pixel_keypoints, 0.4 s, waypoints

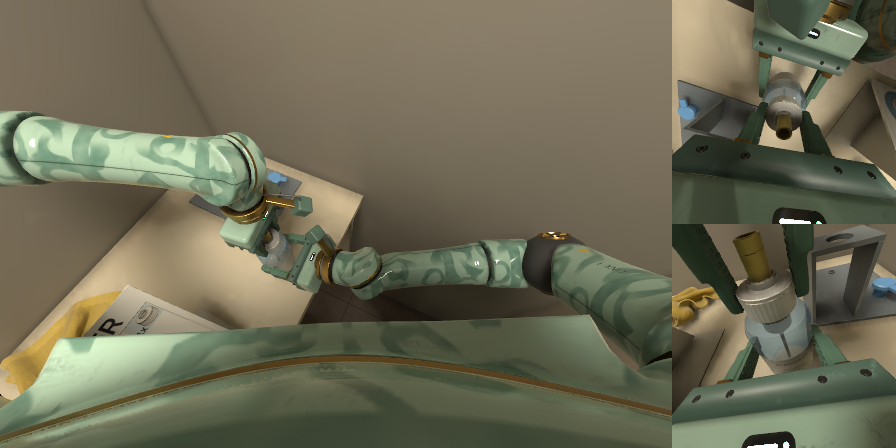R -129 64 560, -87 -11 48, 35 -83 44, 68. L -132 29 497, 0 46 89, -31 84 -44, 45. Base. Camera 587, 0 -47 -88

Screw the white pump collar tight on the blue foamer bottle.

R487557500432568503448518498 L413473504417529521445513486 B500500500
